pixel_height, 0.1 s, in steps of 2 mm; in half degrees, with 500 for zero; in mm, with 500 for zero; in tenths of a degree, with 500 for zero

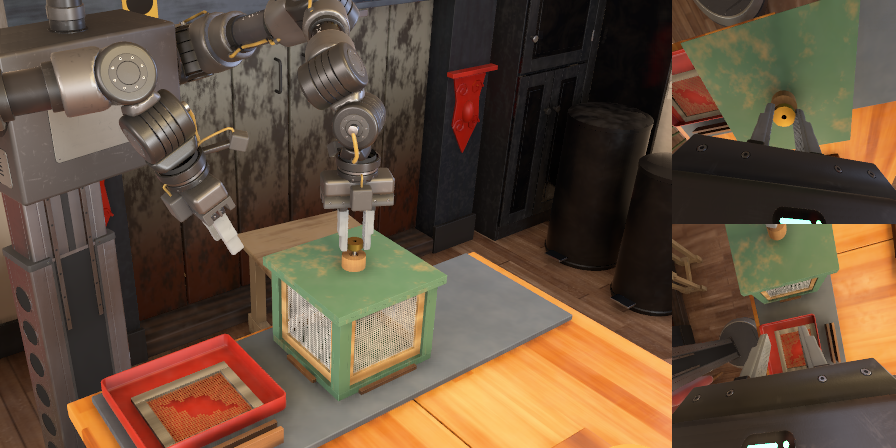R -149 519 949, 34 91 25, 59 0 -81, 40. L 44 585 1063, 0 100 0, 99 0 17, 27. Base. Camera 1714, 1 46 89, 100 -2 0

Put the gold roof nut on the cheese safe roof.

R225237597500500500500 L354243563500500500473 B500500500
